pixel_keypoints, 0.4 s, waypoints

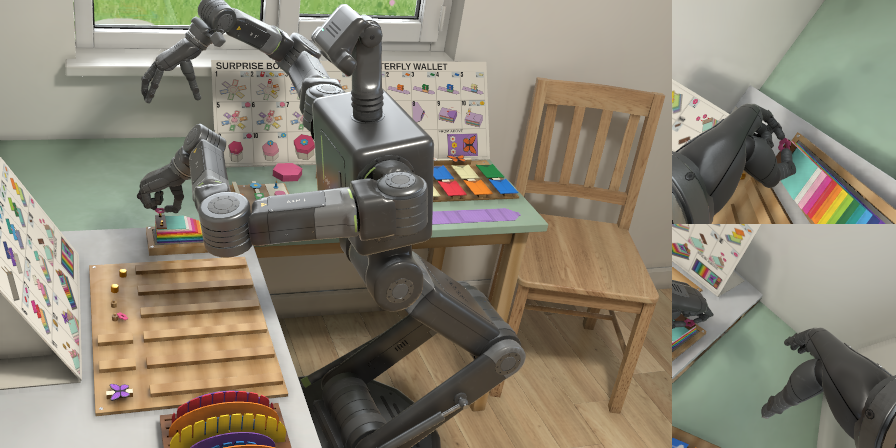R -389 -304 2054, -10 86 50, -94 8 -33, 96, tips 15 -12 123, 21 106 124, 4 106 125, -13 107 122, -28 104 102. L -399 -26 1955, -10 86 50, 98 17 -9, 8, tips 18 -30 107, 18 -62 108, 6 -45 64, -10 -42 58, -21 -41 52. Base. Camera 1060, 10 -86 -50

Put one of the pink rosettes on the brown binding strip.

R337237500361307500313310500 L324415502328487502321484501t501495498i501505498m500500500r500500500l500500500 B500500500
